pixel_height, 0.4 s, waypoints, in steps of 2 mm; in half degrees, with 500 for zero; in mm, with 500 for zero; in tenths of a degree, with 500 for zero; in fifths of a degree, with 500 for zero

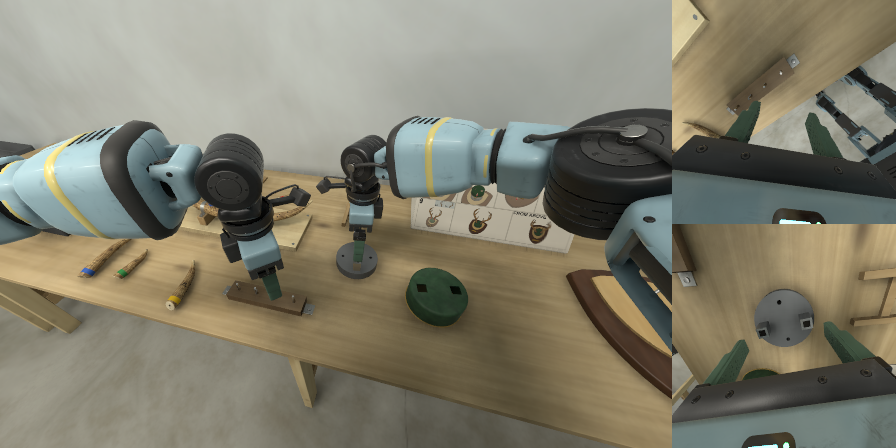R 54 415 409, 0 100 -1, 8 1 100, 106. L -118 352 254, 2 100 1, 45 0 -90, 64. Base. Head 0 42. Camera 1366, 0 67 74, 100 0 0

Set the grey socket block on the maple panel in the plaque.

R356250453501500500500 L268275507
